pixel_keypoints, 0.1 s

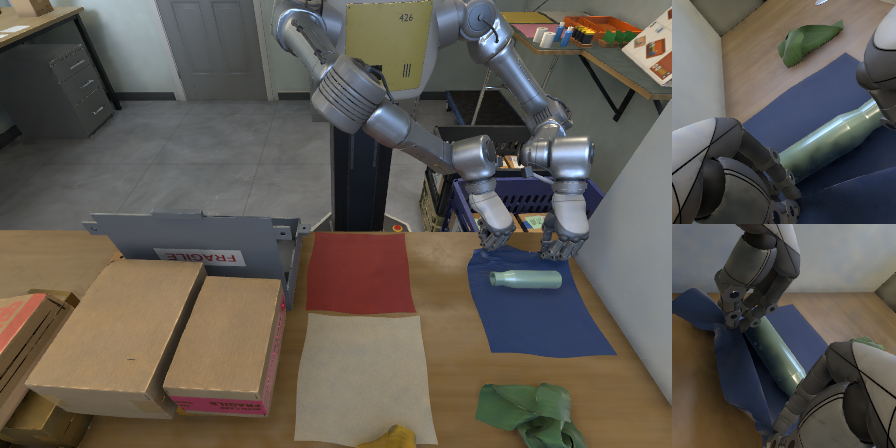R 374 51 855, 0 71 71, 45 63 -63, 0, tips 17 43 133, 18 59 134, 7 48 68, -11 47 60. L 508 64 835, 0 68 74, -4 -73 68, 0, tips 19 -51 131, 26 -63 135, 6 -59 133, -11 -58 131. Base. Camera 682, -1 -72 -69

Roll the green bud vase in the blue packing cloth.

R665478482645526486650534487t500508498i501492497m500500500r500500500 L733488493706533494710544495t501483492i497515494m500504498r500500500 B500500500
